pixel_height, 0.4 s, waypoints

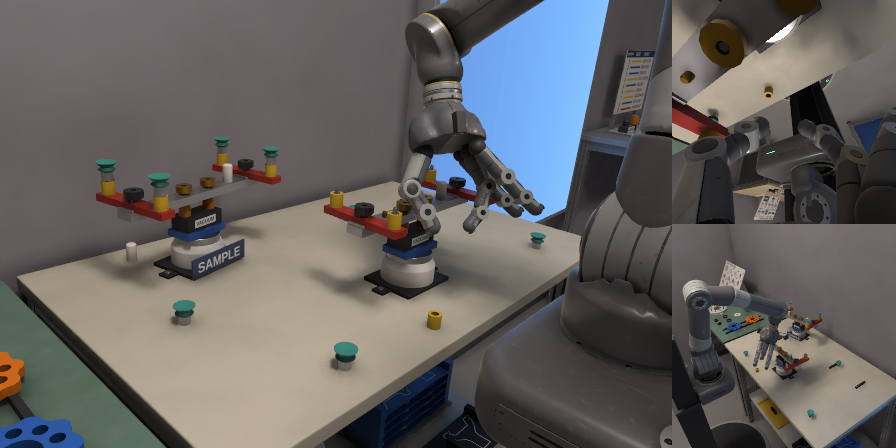R 191 274 796, 12 92 -37, 98 -5 19, 36, tips 0 -31 176, 30 122 159, 0 28 178, -30 122 159. Base. Camera 428, 2 34 94, 100 -6 0

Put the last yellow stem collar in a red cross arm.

R448241122498560501501t500500500i500503498m500500500r500504496 B500500500
